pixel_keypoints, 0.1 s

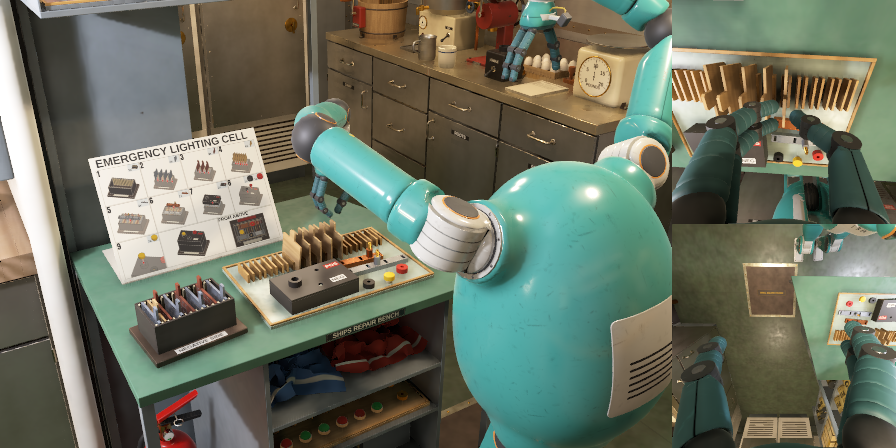R 439 -346 1546, 1 90 44, -84 25 -49, 126, tips 0 -75 146, 12 74 147, -12 74 147. L -8 -37 1679, -2 91 42, 87 -19 45, 11, tips 0 15 146, 12 -14 146, -12 -14 146. Base. Camera 843, -1 -89 -45

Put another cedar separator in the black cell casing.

R701184500 L498410502503477503489481501i500500500m500500500
